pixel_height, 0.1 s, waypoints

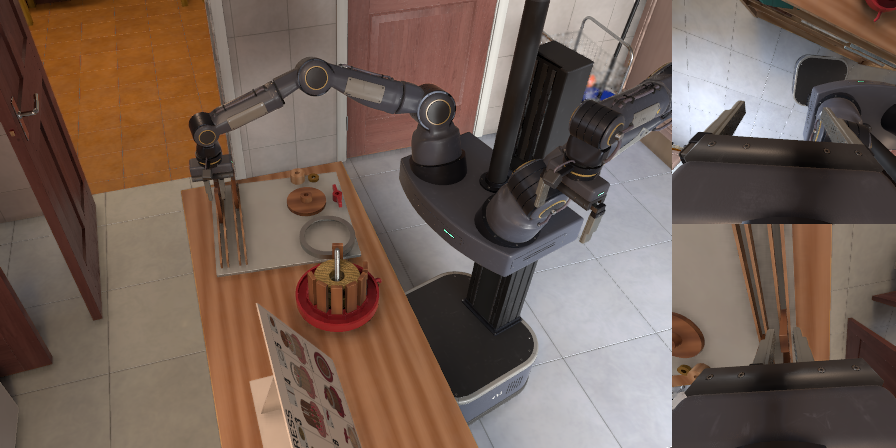R -341 1122 1283, 0 100 0, -98 0 -19, 25. L 446 828 873, 0 100 0, -52 0 86, 110. Base. Camera 1233, 0 69 72, 100 0 0

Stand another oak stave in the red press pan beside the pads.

R216194111500500500475 L562217404500500499500 B501501500
